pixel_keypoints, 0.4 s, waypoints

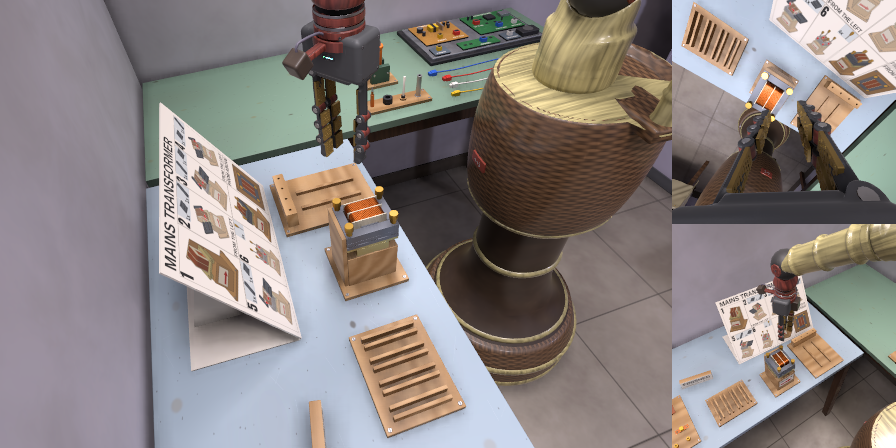R 14 -123 652, 6 67 74, -80 -41 43, 40. Base. Camera 680, -6 -68 -73

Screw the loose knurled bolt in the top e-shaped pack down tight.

done
